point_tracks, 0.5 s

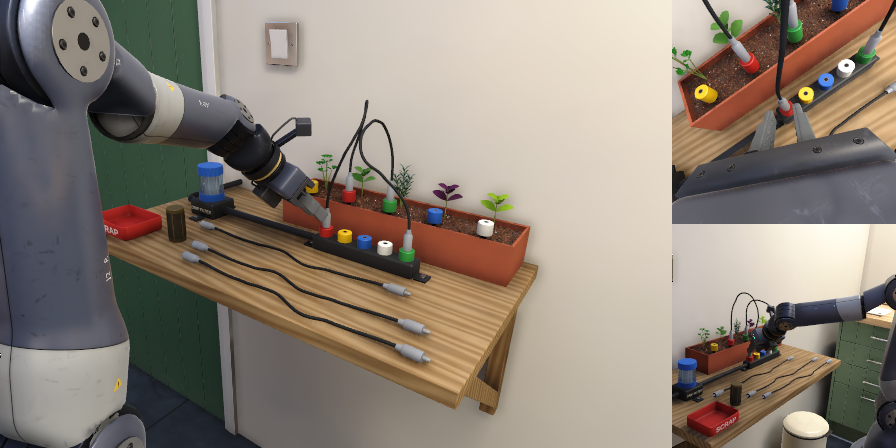R -38 -23 821, 54 52 66, 58 33 -74, 27. Base. Camera 1210, 4 -93 -37
0: (269.5, 168.3, 0.742)
1: (305.9, 205.5, 0.839)
2: (320.7, 213.8, 0.804)
base: (0.000, 0.000, 0.000)

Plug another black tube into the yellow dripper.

0: (246.8, 148.7, 0.748)
1: (273.4, 198.2, 0.841)
2: (280.1, 211.4, 0.805)
